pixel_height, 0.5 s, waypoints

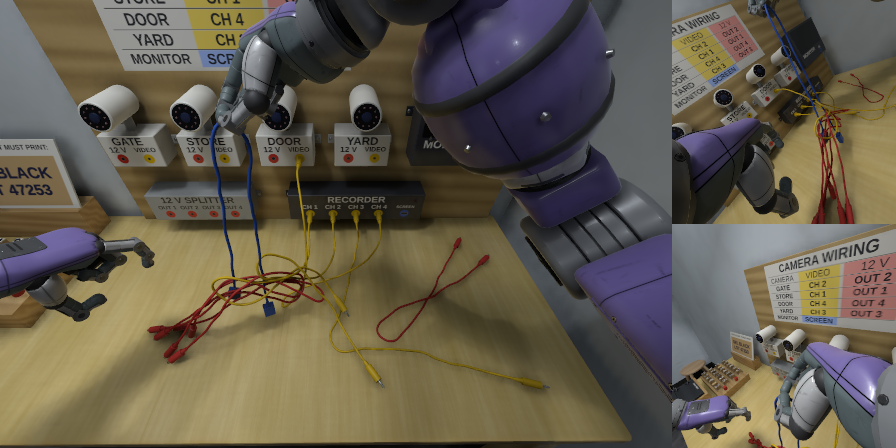R -118 123 282, -63 74 -23, -34 0 94, 0, tips 18 38 107, 19 51 108, 7 45 62, -10 43 56. L -303 331 227, 10 98 19, -49 22 -85, 28, tips 17 -27 106, 23 -95 116, 6 -43 74, -10 -40 66. Base. Head 0 43. Camera 515, 0 68 74, 100 0 0

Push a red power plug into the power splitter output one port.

R221126392t501512492i502489492m500500500r500500500 L112330176476506514507t500499501i501484497m500500499r500500499 B500500500
